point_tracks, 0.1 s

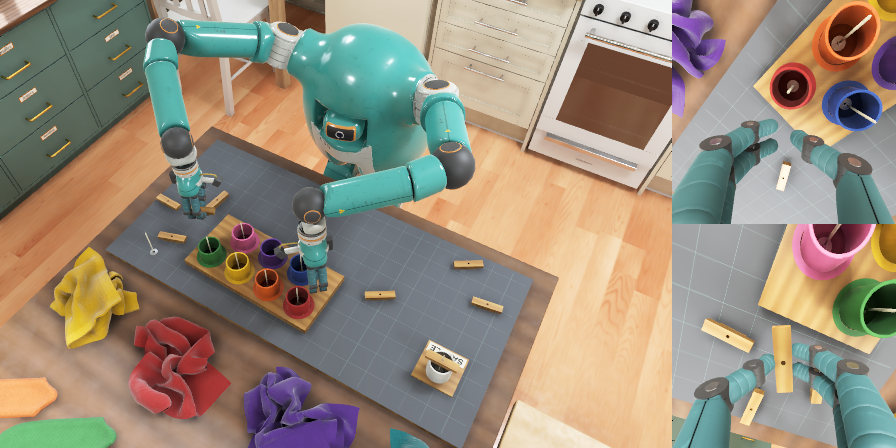R -354 -40 1442, 3 61 79, -10 79 -61, 14, tips 0 -17 145, 12 15 147, -12 15 146. L -46 129 1262, 2 71 71, -20 -69 70, 12, tips 0 15 145, 12 -14 147, -12 -14 146. Base. Camera 1207, 1 -61 -79
0: (188.2, 176.3, 1.347)
1: (200.8, 202.5, 1.452)
2: (197.5, 212.7, 1.431)
3: (0.000, -0.017, 0.145)
4: (0.012, 0.015, 0.147)
5: (-0.012, 0.015, 0.146)
10: (312.1, 243.7, 1.177)
11: (313.7, 274.1, 1.273)
12: (316.1, 284.9, 1.250)
13: (0.000, 0.015, 0.145)
14: (0.012, -0.014, 0.147)
15: (-0.012, -0.014, 0.146)
base: (0.000, 0.000, 0.000)

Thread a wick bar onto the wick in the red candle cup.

0: (197.9, 175.2, 1.317)
1: (211.1, 204.6, 1.417)
2: (208.1, 210.5, 1.405)
3: (0.000, -0.012, 0.144)
4: (0.012, 0.011, 0.145)
5: (-0.012, 0.011, 0.145)
10: (336.0, 246.6, 1.189)
11: (335.0, 272.0, 1.294)
12: (338.0, 288.5, 1.262)
13: (0.000, 0.023, 0.145)
14: (0.012, -0.022, 0.147)
15: (-0.012, -0.022, 0.146)
